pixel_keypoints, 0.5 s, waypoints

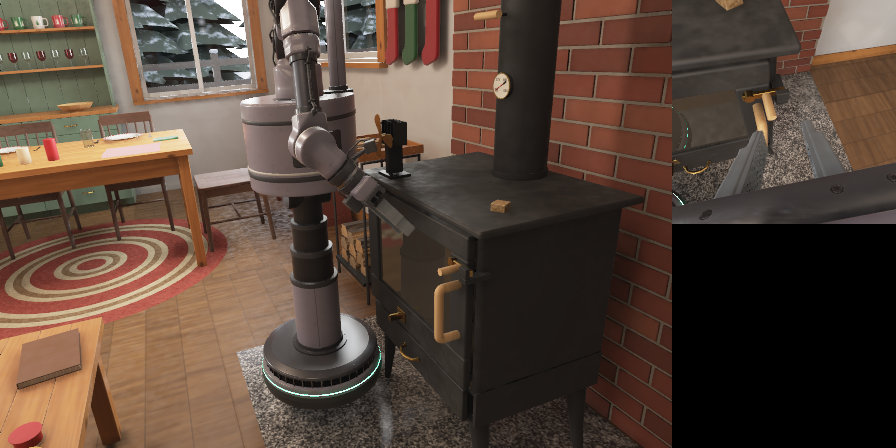R 144 7 1019, 74 63 24, 24 9 -97, 40. Camera 1249, -7 -94 -35

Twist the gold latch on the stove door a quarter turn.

R571517550597563556612571561
